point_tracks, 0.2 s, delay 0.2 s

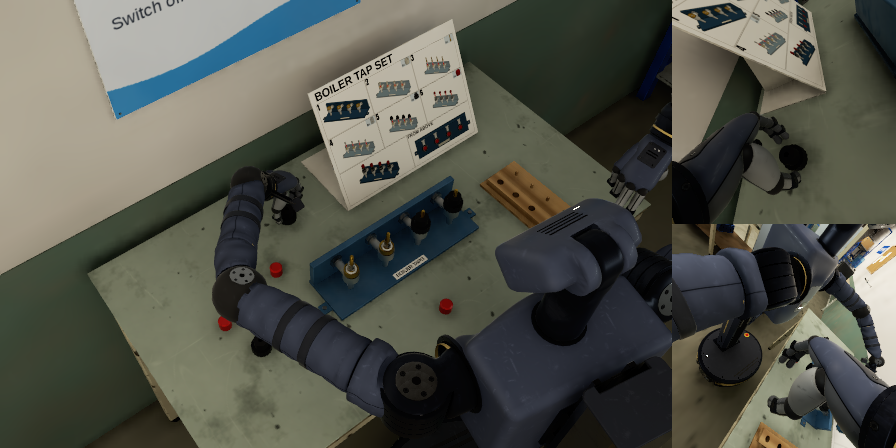R 550 -35 1317, 0 59 81, -70 57 -42, 53, tips 15 13 124, 24 81 125, 6 81 125, -10 40 66, -22 39 60. L -114 -36 1630, -1 58 81, -47 71 -52, 53, tips 16 -13 124, 23 -81 126, 7 -81 126, -10 -40 66, -21 -39 60. Base. Camera 2139, 0 -58 -81
0: (653.8, 161.8, 1.220)
1: (640.3, 193.2, 1.333)
2: (619.5, 215.4, 1.302)
3: (0.015, 0.013, 0.124)
4: (0.024, 0.081, 0.125)
5: (0.006, 0.081, 0.125)
6: (-0.010, 0.040, 0.066)
7: (-0.022, 0.039, 0.060)
10: (282.9, 174.3, 1.533)
11: (277.4, 218.8, 1.611)
12: (293.6, 196.4, 1.649)
13: (0.016, -0.013, 0.124)
14: (0.023, -0.081, 0.126)
15: (0.007, -0.081, 0.126)
16: (-0.010, -0.040, 0.066)
17: (-0.021, -0.039, 0.060)
base: (0.000, 0.000, 0.000)

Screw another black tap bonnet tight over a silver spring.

0: (653.8, 161.8, 1.221)
1: (640.3, 193.1, 1.333)
2: (619.5, 215.3, 1.302)
7: (-0.021, 0.039, 0.060)
10: (283.2, 180.0, 1.548)
11: (277.7, 223.8, 1.627)
12: (293.7, 201.5, 1.665)
17: (-0.021, -0.039, 0.059)
